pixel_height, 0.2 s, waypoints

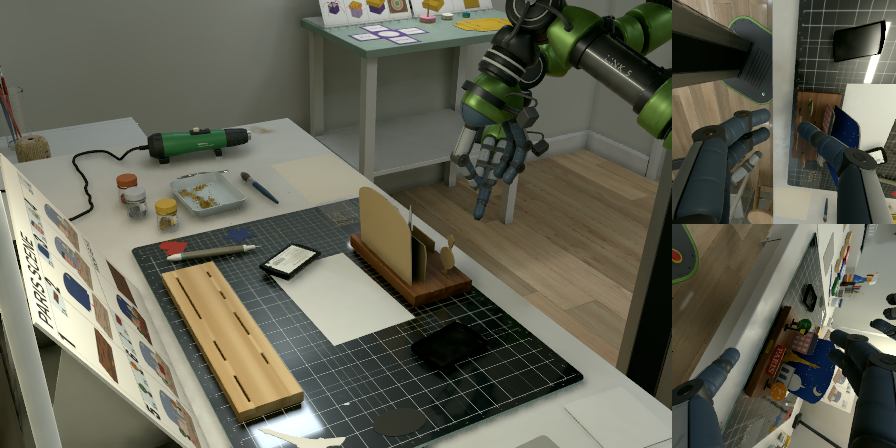R 248 532 1097, -33 54 -77, -8 -83 -55, 99, tips 0 -59 146, 12 57 146, -12 57 147. L 225 435 961, 10 99 5, -91 11 -40, 30, tips 0 24 145, 12 -23 147, -12 -23 146. Base. Camera 634, 0 47 88, 100 0 0

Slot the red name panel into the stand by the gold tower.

done
